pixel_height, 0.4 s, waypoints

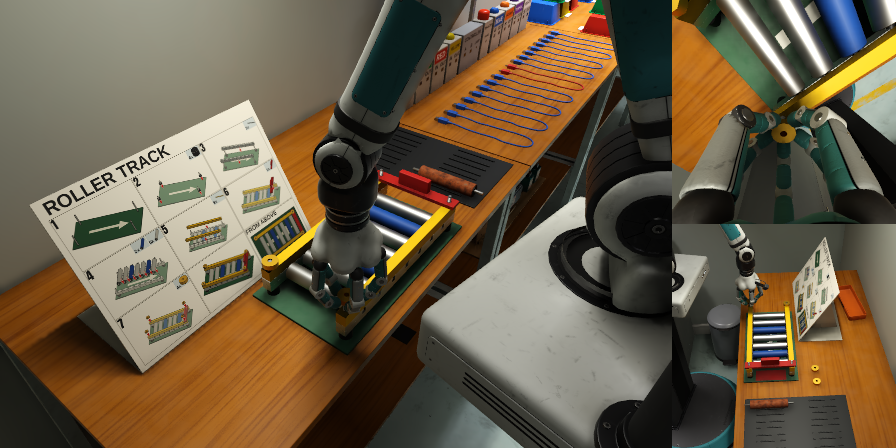R 12 565 526, 0 100 0, 78 0 -63, 23, tips 0 -20 146, 19 -6 146, 11 15 146, -11 15 146, -19 -7 146. Base. Camera 662, -1 63 78, 100 1 0

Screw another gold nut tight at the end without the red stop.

R345294096500499500485t500509496i485503492m490490493r510489492l514502493 B500500500
